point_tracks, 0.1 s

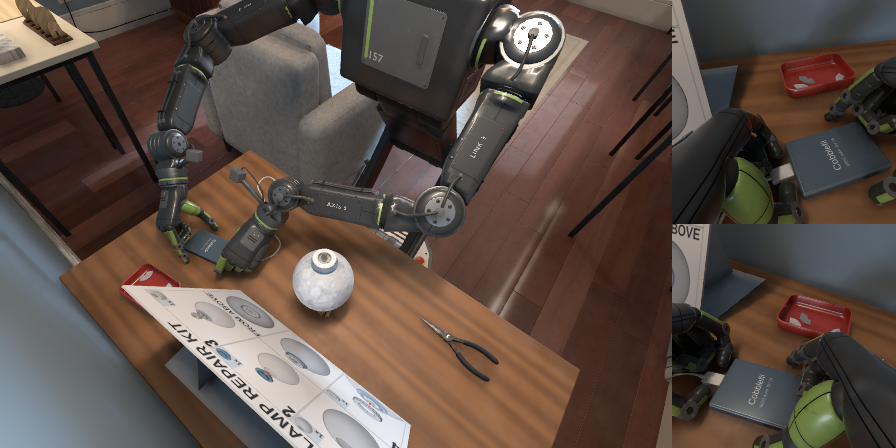R -314 40 807, 45 70 55, -44 72 -54, 57, tips 16 0 124, 15 100 125, 7 44 73, -10 40 65, -22 39 58. L -245 75 797, -49 35 80, 40 -73 56, 14, tips 17 -26 106, 17 -68 107, 6 -43 74, -10 -41 64, -22 -39 58. Base. Camera 699, 5 -59 -80
0: (161.4, 202.6, 0.741)
1: (209.9, 228.4, 0.828)
2: (188.0, 253.3, 0.786)
3: (0.016, 0.000, 0.124)
4: (0.015, 0.100, 0.125)
5: (0.007, 0.044, 0.073)
6: (-0.010, 0.040, 0.065)
7: (-0.022, 0.039, 0.058)
10: (242.2, 239.2, 0.701)
11: (232.1, 250.0, 0.807)
12: (223.5, 261.7, 0.788)
13: (0.017, -0.026, 0.106)
14: (0.017, -0.068, 0.107)
15: (0.006, -0.043, 0.074)
16: (-0.010, -0.041, 0.064)
17: (-0.022, -0.039, 0.058)
base: (0.000, 0.000, 0.000)

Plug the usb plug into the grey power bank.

0: (161.0, 201.6, 0.738)
1: (205.5, 232.4, 0.817)
2: (192.2, 247.4, 0.792)
3: (0.016, 0.021, 0.125)
4: (0.016, 0.077, 0.127)
5: (0.007, 0.044, 0.071)
6: (-0.010, 0.041, 0.062)
7: (-0.021, 0.040, 0.056)
10: (241.9, 235.6, 0.689)
11: (231.7, 247.1, 0.794)
12: (223.0, 258.8, 0.775)
14: (0.017, -0.069, 0.107)
16: (-0.010, -0.041, 0.065)
17: (-0.021, -0.039, 0.059)
